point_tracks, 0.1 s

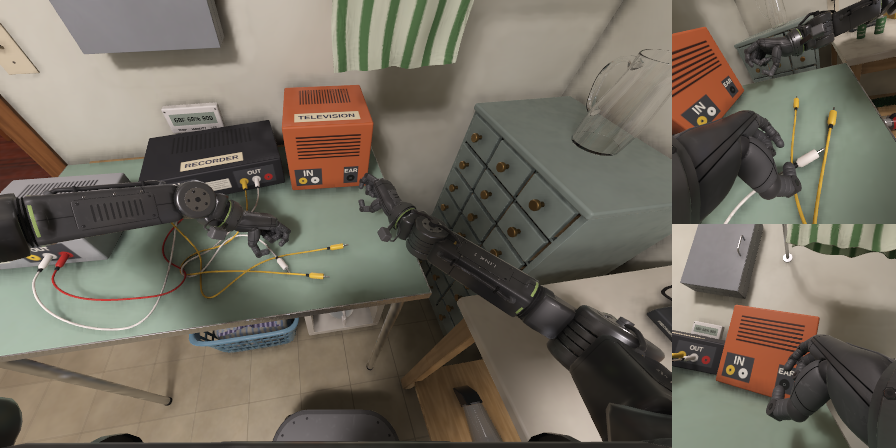R 57 -73 651, -66 -2 75, 0 -100 -4, 13, tips 14 21 90, 14 58 91, 5 37 62, -8 34 55, -18 33 50. L -138 60 596, 23 82 52, -79 47 -40, 13, tips 14 -21 90, 14 -57 91, 5 -37 62, -8 -34 55, -18 -33 50. Base. Head 0 50. Camera 529, 0 -64 -77
0: (398.7, 190.1, 0.561)
1: (358.1, 200.2, 0.652)
2: (358.1, 186.7, 0.651)
3: (0.014, 0.021, 0.090)
4: (0.014, 0.058, 0.091)
5: (0.005, 0.037, 0.062)
6: (-0.008, 0.034, 0.055)
7: (-0.018, 0.033, 0.050)
10: (253.6, 204.0, 0.534)
11: (267.8, 253.1, 0.590)
12: (280.7, 245.6, 0.603)
13: (0.014, -0.021, 0.090)
14: (0.014, -0.057, 0.091)
15: (0.005, -0.037, 0.062)
16: (-0.008, -0.034, 0.055)
17: (-0.018, -0.033, 0.050)
base: (0.000, 0.000, 0.000)
head: (-0.002, 0.873)

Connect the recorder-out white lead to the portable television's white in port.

0: (398.8, 190.1, 0.561)
1: (358.1, 200.3, 0.652)
2: (358.2, 186.6, 0.651)
3: (0.015, 0.021, 0.090)
6: (-0.008, 0.033, 0.055)
7: (-0.017, 0.033, 0.049)
10: (260.4, 218.1, 0.543)
11: (274.2, 265.0, 0.599)
12: (286.7, 257.0, 0.613)
13: (0.014, -0.020, 0.090)
14: (0.015, -0.057, 0.091)
head: (0.000, 0.872)
